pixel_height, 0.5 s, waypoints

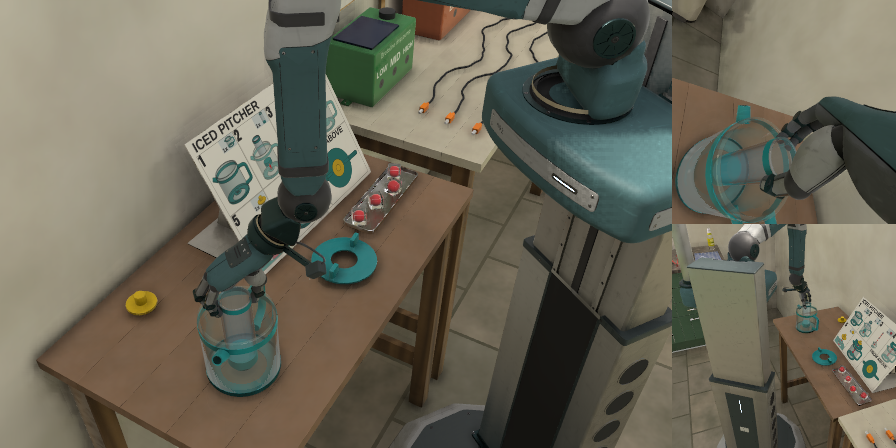R -160 809 745, -7 98 20, -94 0 -35, 45, tips 13 15 124, 22 75 125, 4 76 125. Base. Camera 974, 0 65 76, 100 0 0

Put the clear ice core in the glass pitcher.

R234301163444575498485t503514498i499492499m501495499 B500500500
